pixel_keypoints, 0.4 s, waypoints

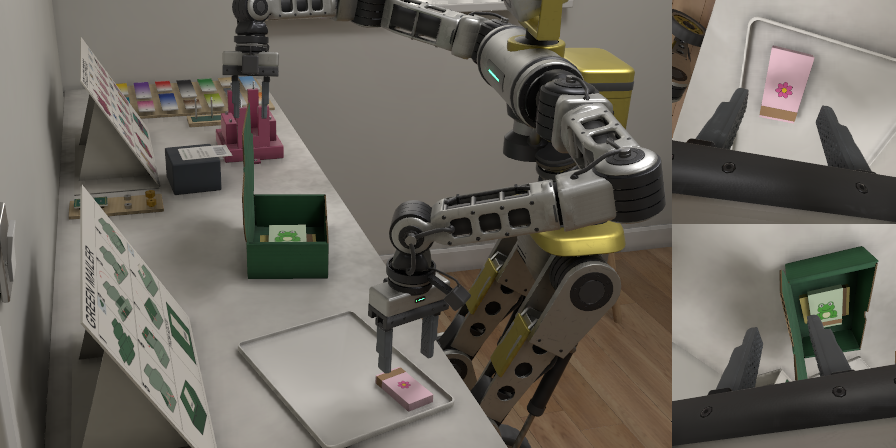R -174 -227 1794, -3 99 17, 100 2 5, 44. L 103 194 1299, -1 91 42, -85 21 -49, 66. Base. Camera 792, 1 -91 -42

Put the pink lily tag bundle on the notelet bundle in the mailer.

R415243500 L570634517543750516589724515 B500500500
